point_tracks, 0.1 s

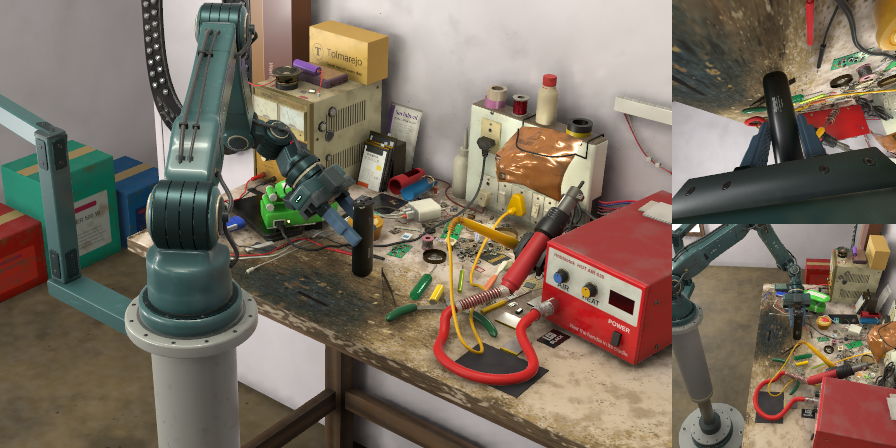R 42 14 1880, 68 72 -14, 55 -37 75, 36. Camera 940, 1 -89 -45
0: (311.6, 180.3, 1.898)
1: (350.7, 237.9, 1.859)
2: (368.7, 225.3, 1.901)

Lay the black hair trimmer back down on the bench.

0: (312.0, 176.4, 1.893)
1: (352.5, 233.5, 1.860)
2: (367.1, 223.1, 1.895)
